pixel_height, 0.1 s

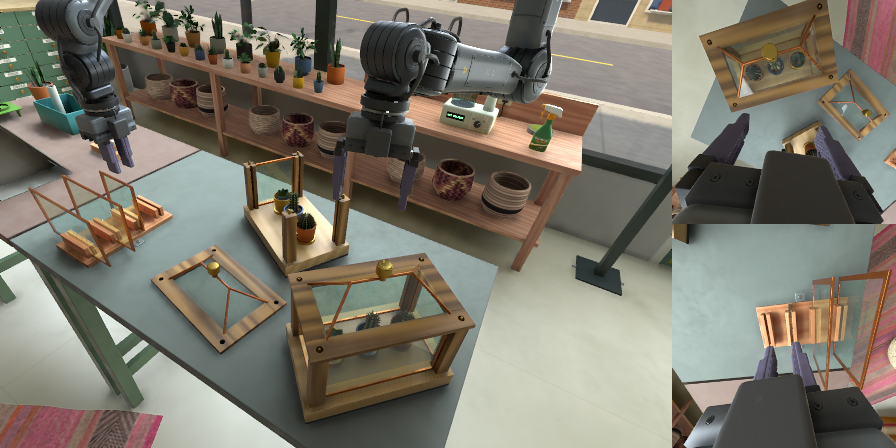R -459 429 724, 1 100 0, -44 0 -90, 24. L 78 310 478, -3 99 -16, -99 0 17, 94. Base. Camera 607, 5 61 79, 100 -8 0

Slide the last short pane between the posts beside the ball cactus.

R111167169499507501500 L369194296 B500500500
